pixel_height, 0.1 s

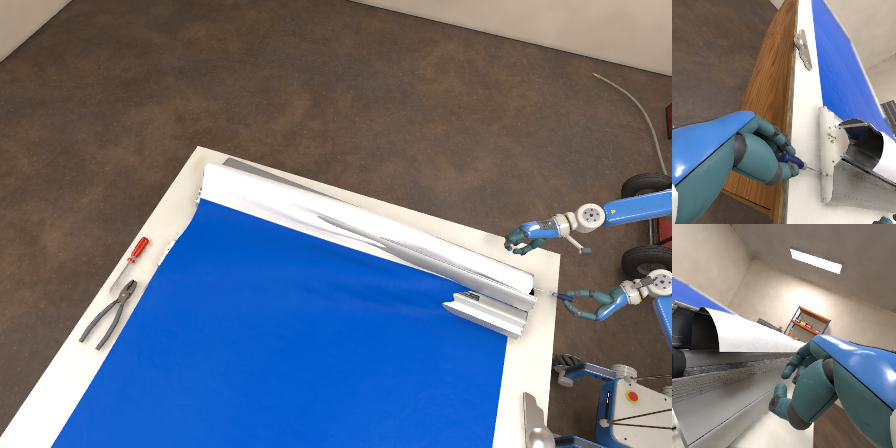R 535 1094 588, -54 81 -24, -84 -54 7, 2, tips 18 34 106, 18 60 108, 7 43 74. L 697 1139 466, -89 21 42, 23 -59 78, 8, tips 15 -36 125, 24 -60 125, 6 -57 125. Base. Camera 1161, 3 85 52, 100 -4 0

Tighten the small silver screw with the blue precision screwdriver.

R508250067t500499500i500500500m500500500 L569298024548495479492t502494499i499504498m500501500
